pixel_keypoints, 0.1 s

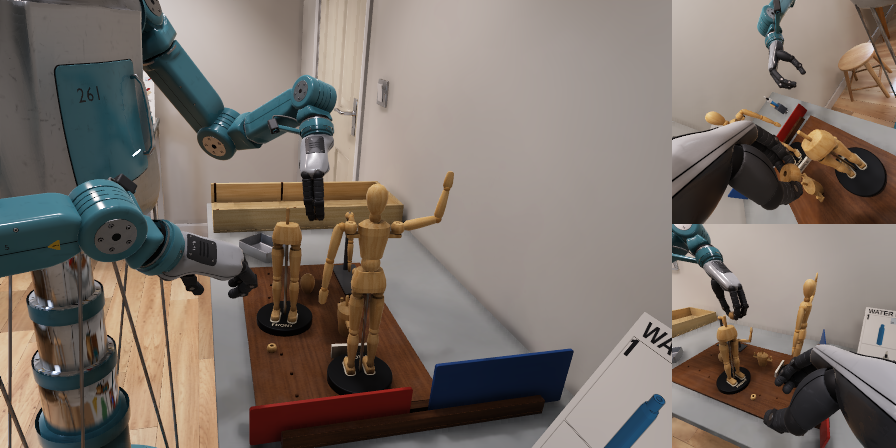R -170 89 704, -16 55 82, 98 -1 20, 33, tips 15 23 125, 24 71 126, 6 71 125. L -38 -26 931, 7 93 37, -6 -36 93, 21, tips 16 -27 124, 23 -63 125, 7 -63 126. Base. Camera 1333, 6 -93 -36

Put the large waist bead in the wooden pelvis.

R377527501359593500401591501t500500500i500500500m500500500 L459356466465451461466458476t501487496i499505499m500508497 B500500500
